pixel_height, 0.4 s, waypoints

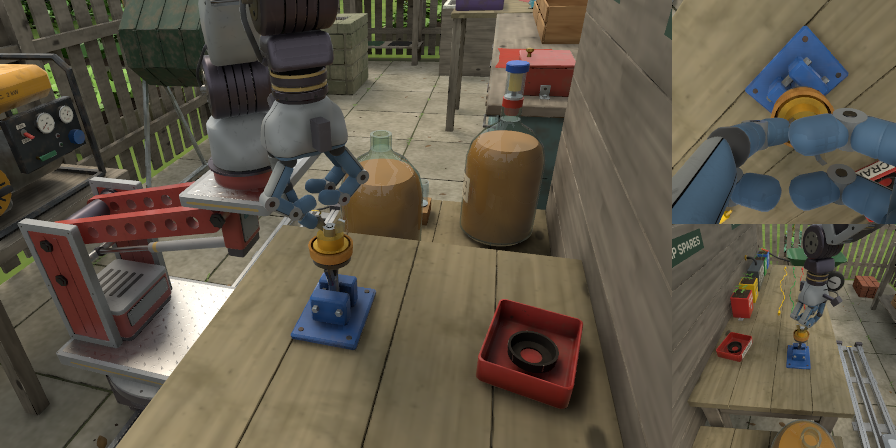R -44 292 505, 1 100 -1, 88 0 48, 0, tips -1 -2 147, 18 11 109, -18 11 108, -18 -11 108. Base. Camera 452, -3 52 86, 100 5 0

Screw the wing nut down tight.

R313189194500500500500t501503499i500500500m500500499r500500501 B500500500
